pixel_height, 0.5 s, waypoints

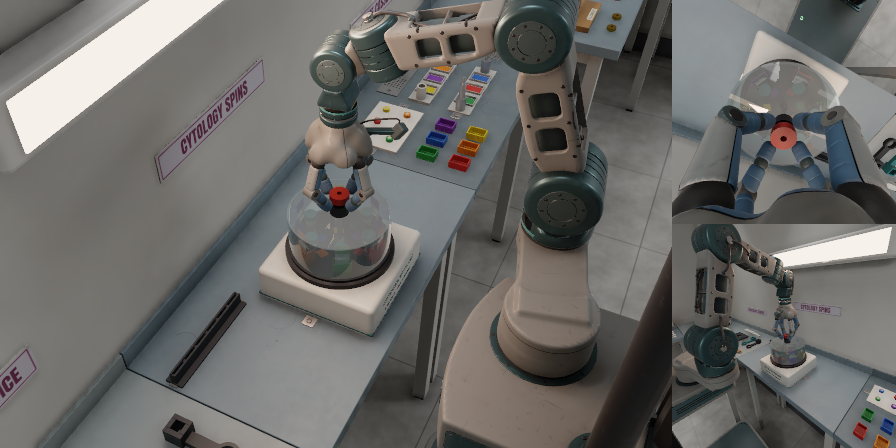R -3 846 948, 0 100 0, -72 0 -69, 39, tips 0 -29 157, 29 0 157, 0 29 157, -30 0 158. Base. Camera 1055, -1 69 72, 100 1 0

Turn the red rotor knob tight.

R338193210500373500499t500500500i500500500m500499500r500500500 B500500500
